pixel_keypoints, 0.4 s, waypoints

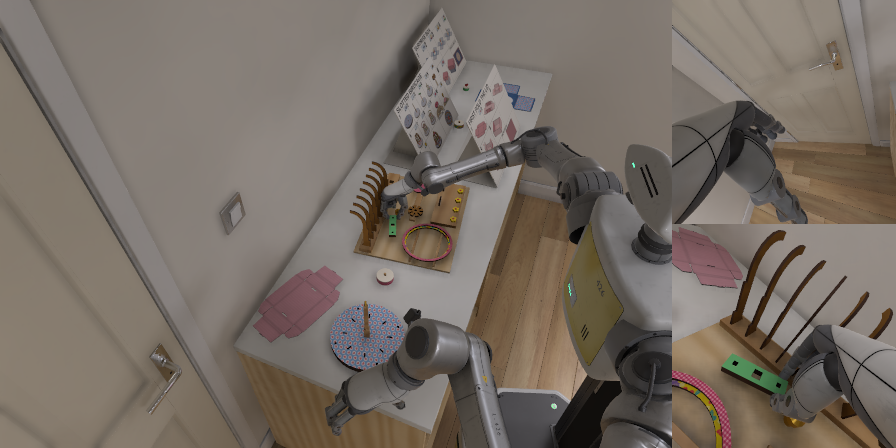R 201 -28 1744, 6 76 65, -99 -4 13, 10, tips 16 32 134, 17 68 135, 7 48 69, -11 46 61. L 57 338 909, 7 68 73, 97 -21 9, 104, tips 9 10 133, 25 -112 135, 6 -113 135, -11 -113 131. Base. Camera 1310, -7 -68 -73

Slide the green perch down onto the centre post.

R555430464558473465551472464t500507499i501493498m500501499r500499500 L528728500562760500497784500 B500500500
